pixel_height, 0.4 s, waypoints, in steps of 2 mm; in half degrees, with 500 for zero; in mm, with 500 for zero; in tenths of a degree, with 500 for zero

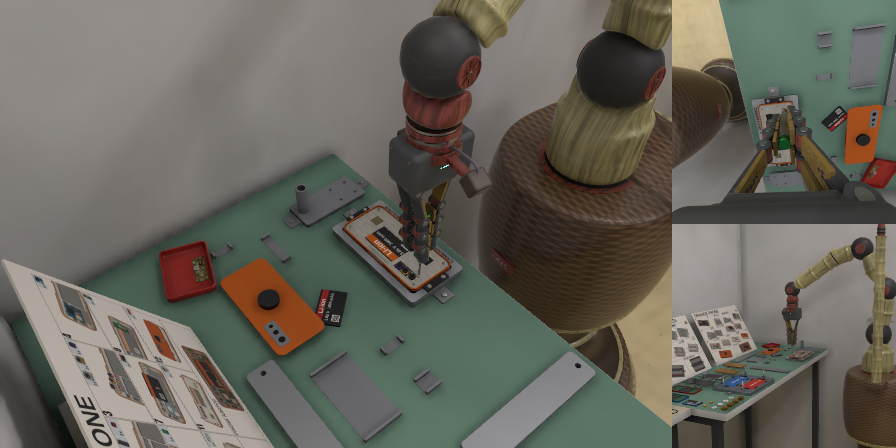R 93 611 551, 0 100 -1, -84 0 -54, 10. Base. Camera 1567, -3 72 69, 100 4 0

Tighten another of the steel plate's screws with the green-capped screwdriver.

R427236478501393499490 B500500500
